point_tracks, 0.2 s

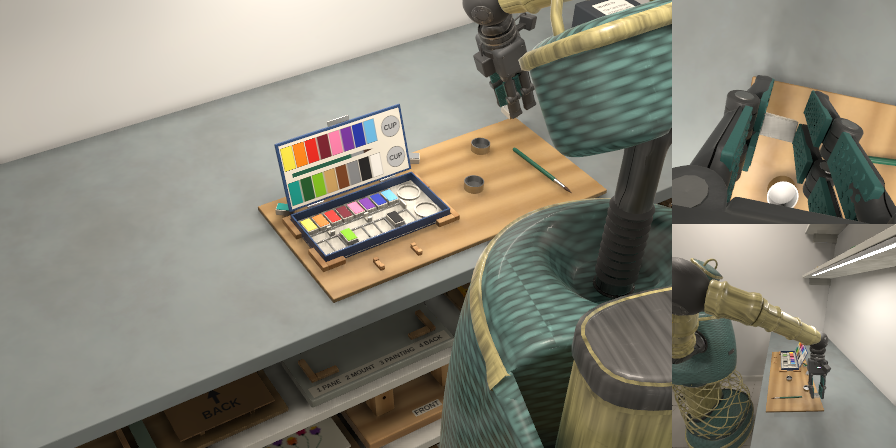R 323 -227 1808, 32 62 72, 42 59 -69, 29. Camera 1827, -1 -77 -64
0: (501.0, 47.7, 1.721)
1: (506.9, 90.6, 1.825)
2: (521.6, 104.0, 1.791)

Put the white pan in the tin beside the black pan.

0: (485.8, 55.7, 1.686)
1: (493.6, 100.1, 1.787)
2: (506.0, 111.4, 1.759)
